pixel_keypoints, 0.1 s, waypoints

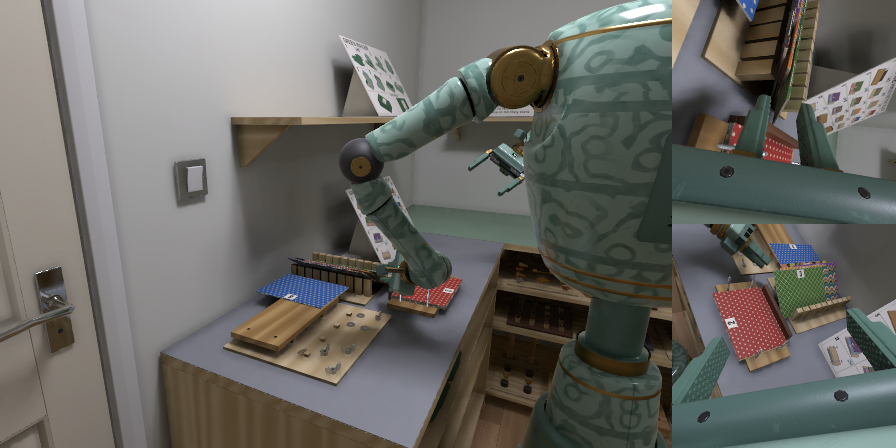R 453 -135 1217, -81 56 -17, -57 -68 47, 110. L 136 133 1092, -36 15 92, 22 -94 24, 26. Base. Camera 507, 0 -97 -25

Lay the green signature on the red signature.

R678400501665452501633412500 L568567530547559526544582527 B500500499
